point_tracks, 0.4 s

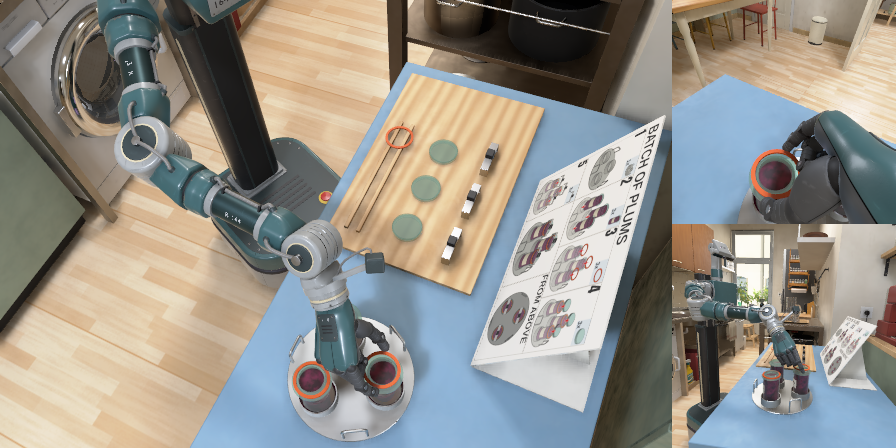R 65 224 949, 59 52 62, -25 84 -48, 38, tips 15 11 125, 15 83 126, 6 44 72, -10 40 64, -21 39 59. Camera 1052, -10 -51 -85
0: (331.3, 335.1, 0.874)
1: (380.7, 349.2, 0.962)
2: (372.7, 384.6, 0.935)
3: (0.015, 0.011, 0.125)
4: (0.015, 0.083, 0.126)
5: (0.006, 0.044, 0.072)
6: (-0.010, 0.040, 0.064)
7: (-0.021, 0.039, 0.059)

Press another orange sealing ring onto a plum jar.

0: (332.3, 337.0, 0.882)
1: (381.2, 351.0, 0.969)
2: (373.4, 385.6, 0.942)
4: (0.015, 0.082, 0.126)
7: (-0.021, 0.039, 0.058)
